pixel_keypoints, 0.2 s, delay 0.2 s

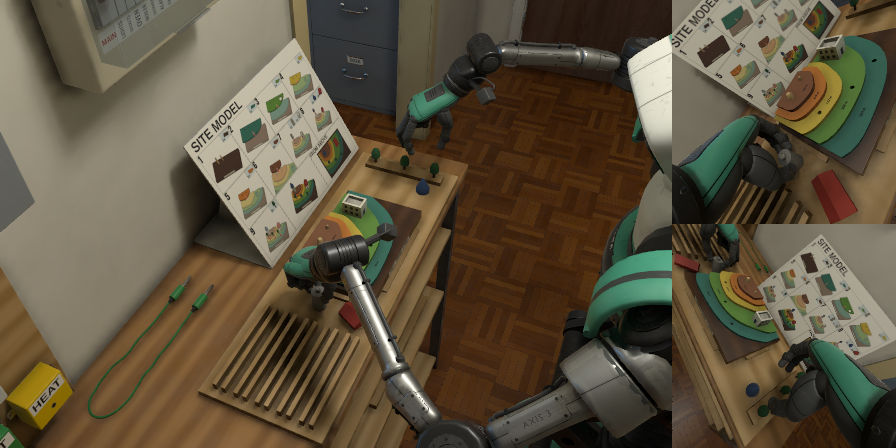R 186 -163 1351, 5 70 71, -99 10 -3, 48, tips 15 15 124, 24 78 125, 7 78 126, -10 40 66, -21 39 59. L -30 123 1187, 4 72 69, 57 55 -61, 20, tips 15 -29 124, 24 -64 125, 6 -66 125, -10 -40 63, -21 -39 57. Base. Camera 973, -4 -71 -70

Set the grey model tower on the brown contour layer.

R591309500604379500572384500t500500500i500499500m500500500r500500500l500500500 L478491486486570490479558483t500496499i500502500m500502499r500499498l500499498 B500500500
